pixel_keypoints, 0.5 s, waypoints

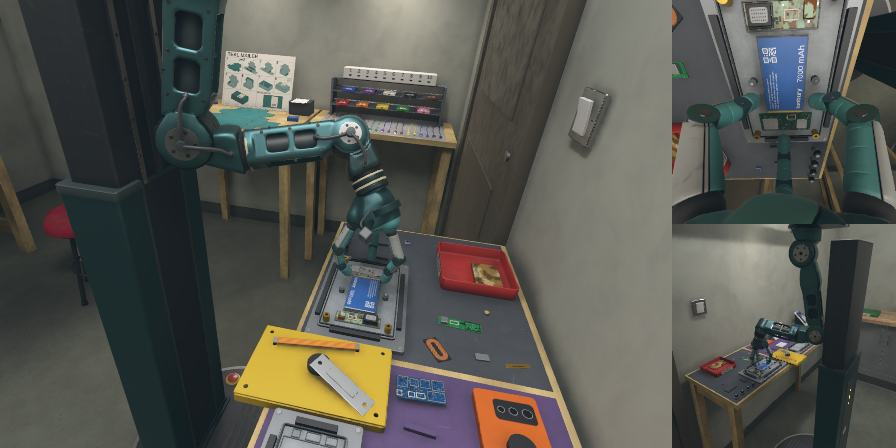R 62 80 705, -5 87 49, -72 -37 59, 65, tips 0 -41 153, 35 20 152, -35 20 152. Base. Camera 1305, 6 -88 -48

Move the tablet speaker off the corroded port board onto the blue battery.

R537476499556579485509540511t500480503i517510504m482510504 B500500500
